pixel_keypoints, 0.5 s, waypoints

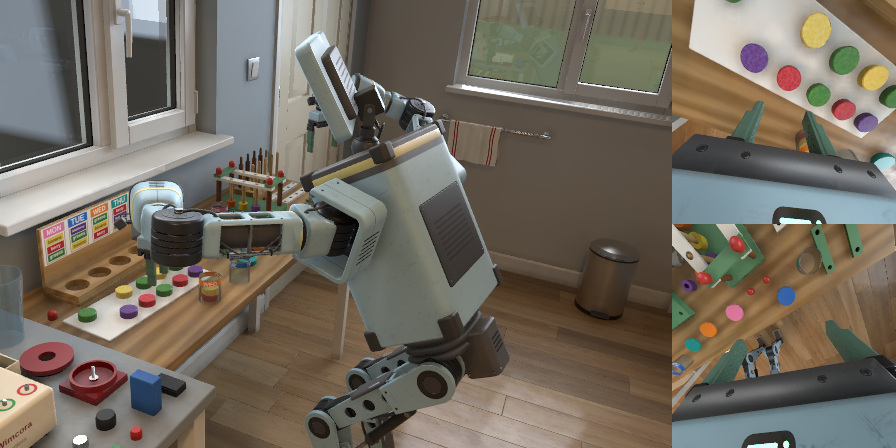R -45 -262 2033, -9 92 39, 65 -24 72, 110. L -438 125 1494, -9 92 39, 17 -37 91, 55. Base. Camera 832, 9 -92 -39

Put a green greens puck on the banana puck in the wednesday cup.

R489329500 L246538453256595456244618453
